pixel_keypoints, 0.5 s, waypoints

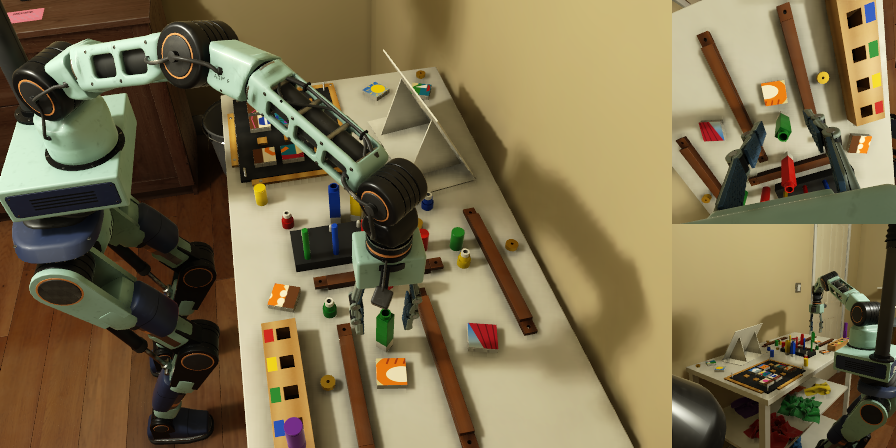R 75 150 970, 2 68 73, -99 9 -6, 64. Base. Camera 1730, -4 -68 -73

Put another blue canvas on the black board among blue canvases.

R557634520581697514529698521 B500500500
